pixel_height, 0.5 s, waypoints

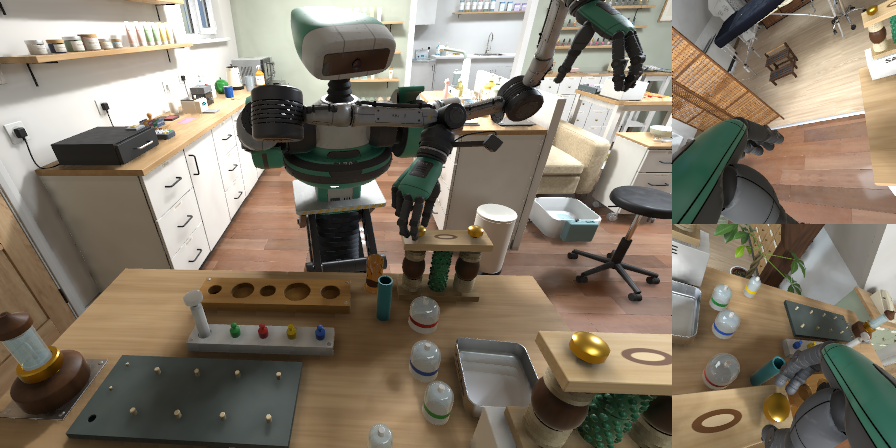R 161 353 573, 1 100 -1, -65 0 -76, 41, tips 15 19 125, 24 75 125, 6 75 126, -10 40 65, -21 39 59. L 496 98 698, 0 100 0, -45 0 89, 96, tips 15 12 123, 21 -106 124, 4 -106 125, -13 -107 122, -28 -104 102. Base. Camera 530, -1 51 86, 100 2 0

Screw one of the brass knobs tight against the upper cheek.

R419209216500500500499t500499500i500500500m500500500r500500500l500500500 L588080431 B500500500
